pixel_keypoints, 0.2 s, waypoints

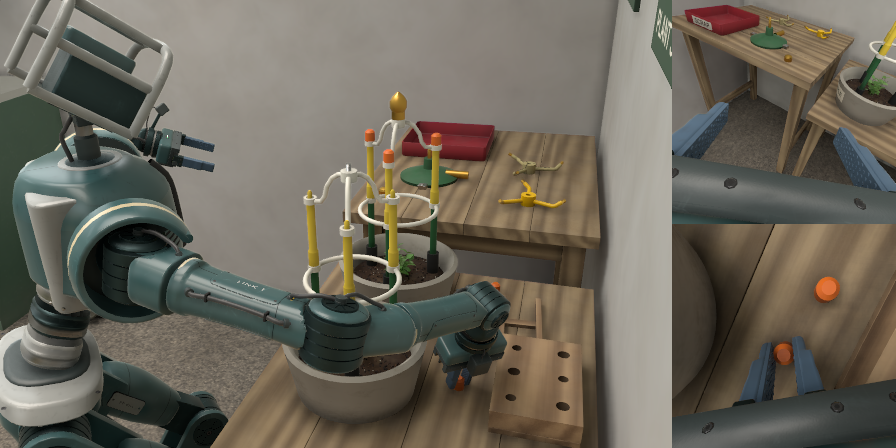R 221 279 1179, -7 72 69, 95 -17 28, 19. L -309 -164 1594, 93 21 29, 16 49 -86, 110. Base. Camera 776, -4 -91 -42

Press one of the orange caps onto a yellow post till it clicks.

R635652491617714494627712489 B500500500
